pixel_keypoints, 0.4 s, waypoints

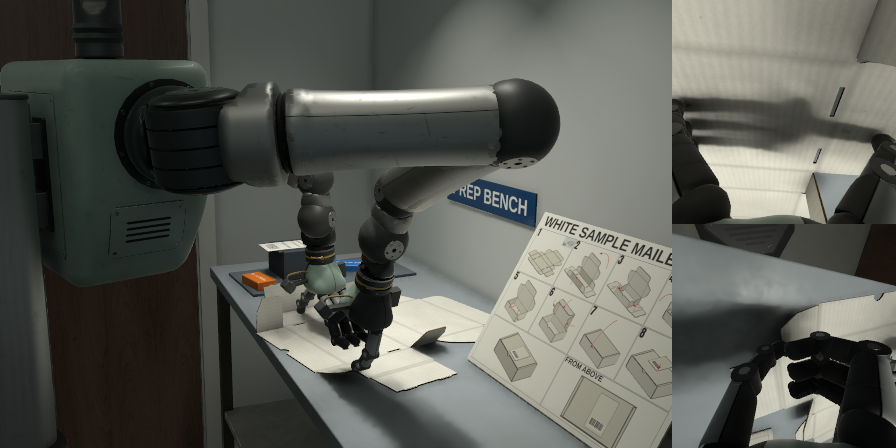R 34 226 1184, -16 88 45, -52 -47 71, 0, tips 0 -4 148, 23 11 108, 0 12 109, -23 11 108. L -18 215 1447, 8 97 24, -55 -16 82, 126, tips 0 103 124, 23 -103 128, 0 -102 128, -23 -103 129. Base. Camera 1391, 0 -98 -21

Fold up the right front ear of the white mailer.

R521577517512672515505659518t500509495i500500500m500500500r500500500 L484583500470649503508683504t500490508i500514509m500501499r500499499 B500500500
